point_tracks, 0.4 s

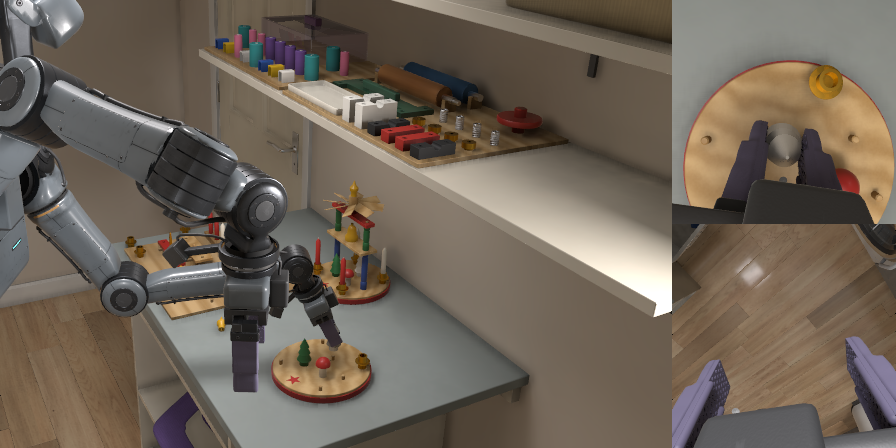R -106 162 950, -4 91 41, 1 41 -91, 94. L -5 255 1771, 40 81 43, 15 41 -90, 27. Base. Camera 1043, 4 -91 -41
0: (248.2, 268.4, 0.901)
1: (252.9, 330.5, 1.002)
2: (244.4, 383.1, 0.898)
10: (311.2, 294.4, 1.718)
11: (334.2, 340.4, 1.750)
12: (331.2, 329.4, 1.792)
base: (0.000, 0.000, 0.000)

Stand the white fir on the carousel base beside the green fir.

0: (248.3, 268.4, 0.901)
1: (253.0, 330.5, 1.002)
2: (244.5, 383.1, 0.898)
10: (310.1, 300.8, 1.725)
11: (333.2, 345.8, 1.758)
12: (330.4, 335.4, 1.797)
